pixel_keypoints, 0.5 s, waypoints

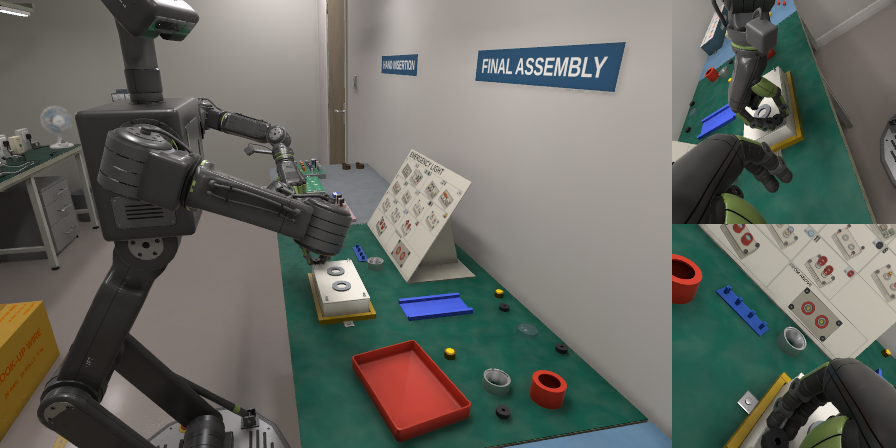R -51 95 1112, 1 93 37, 93 -15 35, 18, tips 14 27 124, 24 60 125, 6 59 125, -10 43 56, -22 42 51. L -147 -52 1261, 1 93 36, -42 -32 85, 61, tips 15 -9 125, 23 -85 126, 6 -84 125, -10 -40 66, -22 -39 60. Base. Camera 564, -1 -93 -37

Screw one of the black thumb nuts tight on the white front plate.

R479484518474549513492538530t501489500i500513500m500513501r500499506l501498505 L450417500448467503457480497t500500500i500500499r500500500l500500500 B500500500
